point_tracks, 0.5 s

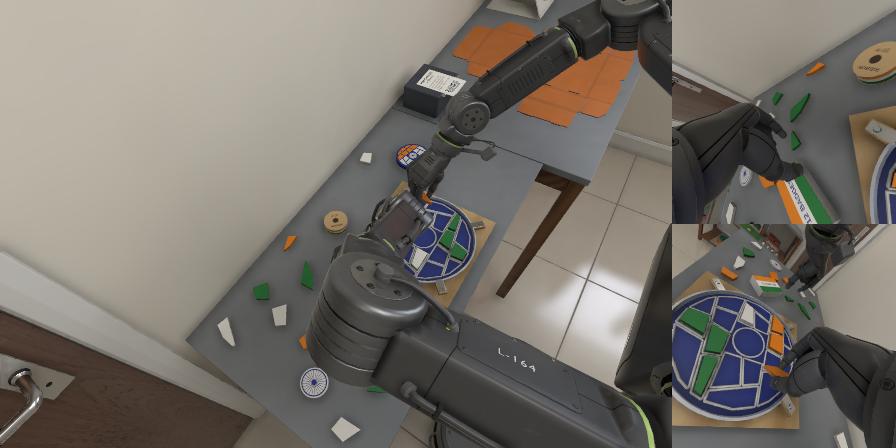R 200 -62 846, 10 54 83, -83 51 -23, 4, tips 13 27 105, 13 51 105, 5 37 61, -8 34 54, -18 33 49. L 32 100 759, 9 66 75, 100 -4 -8, 27, tips 12 -12 105, 13 -66 106, 5 -37 63, -8 -34 55, -18 -32 50. Base. Camera 757, -9 -55 -83
0: (429.4, 159.0, 0.746)
1: (428.0, 192.8, 0.849)
2: (419.6, 198.1, 0.843)
3: (0.013, 0.027, 0.105)
4: (0.013, 0.051, 0.105)
5: (0.005, 0.037, 0.061)
6: (-0.008, 0.034, 0.054)
7: (-0.018, 0.033, 0.049)
10: (347.0, 234.8, 0.669)
11: (362.6, 271.9, 0.757)
12: (339.4, 272.6, 0.761)
13: (0.012, -0.012, 0.105)
14: (0.013, -0.066, 0.106)
15: (0.005, -0.037, 0.063)
16: (-0.008, -0.034, 0.055)
17: (-0.018, -0.032, 0.050)
base: (0.000, 0.000, 0.000)

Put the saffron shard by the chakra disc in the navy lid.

0: (408.3, 171.6, 0.736)
1: (410.1, 206.5, 0.835)
2: (400.4, 208.2, 0.835)
3: (0.013, 0.028, 0.105)
4: (0.013, 0.049, 0.106)
7: (-0.018, 0.033, 0.048)
10: (321.4, 265.4, 0.641)
11: (341.5, 294.2, 0.736)
12: (318.2, 300.3, 0.734)
14: (0.012, -0.066, 0.106)
17: (-0.018, -0.032, 0.051)
